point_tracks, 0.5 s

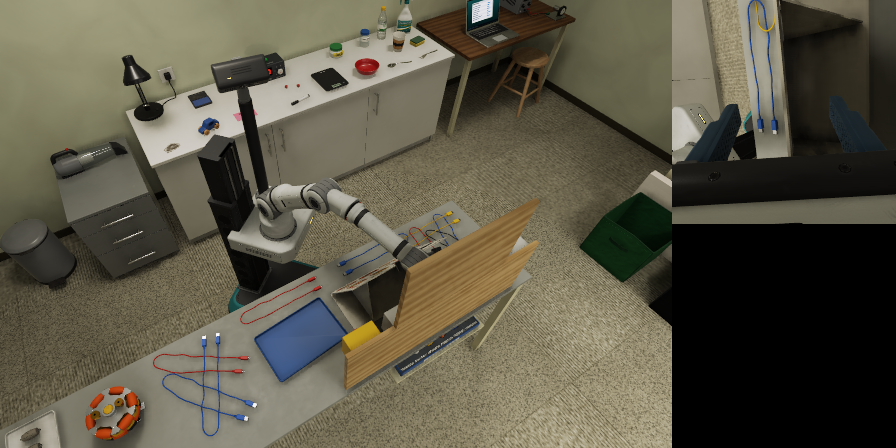R 240 129 1430, 2 8 100, 45 89 -8, 79. Base. Camera 1481, -1 -62 -78
0: (409.6, 260.4, 1.311)
1: (397.5, 247.2, 1.434)
2: (410.7, 272.8, 1.426)
base: (0.000, 0.000, 0.000)

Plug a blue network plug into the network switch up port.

0: (404.5, 262.3, 1.349)
1: (396.8, 256.7, 1.470)
2: (402.0, 266.6, 1.467)
